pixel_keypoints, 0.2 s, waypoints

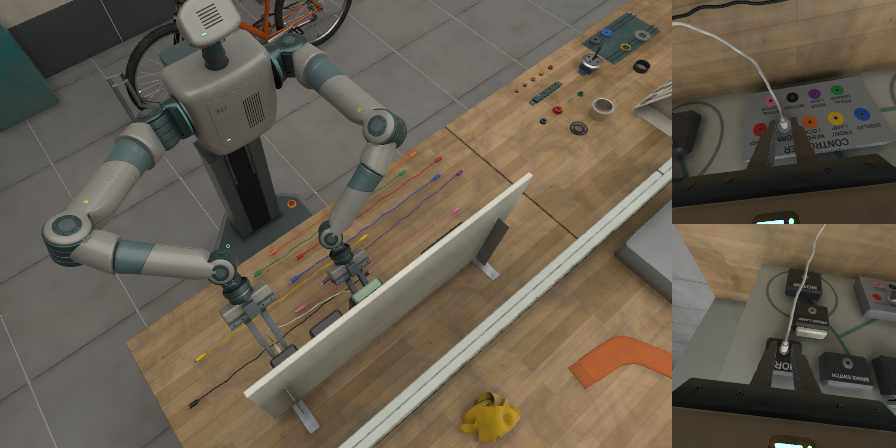R -151 313 1155, 46 83 33, 79 -55 28, 26. L 101 245 1425, 45 83 33, 80 -54 27, 26. Base. Camera 2341, -3 -48 -88

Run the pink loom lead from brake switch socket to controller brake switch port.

R416627499432688500446672500 L513568499535607499524619499 B501500500
